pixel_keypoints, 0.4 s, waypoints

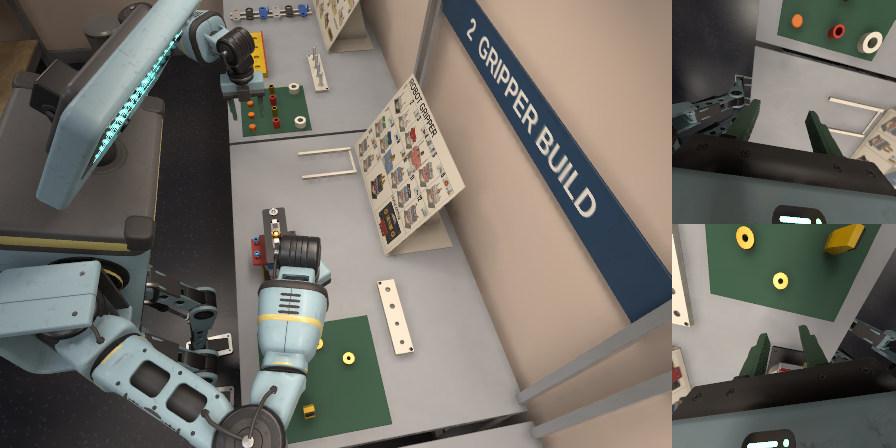R -71 175 918, -3 58 82, -80 47 -36, 41. L -250 -314 1188, -2 58 82, 98 -13 12, 64. Base. Camera 971, 3 -57 -82

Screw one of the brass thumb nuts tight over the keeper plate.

R480640541490657539472686533 L405280500 B500500500
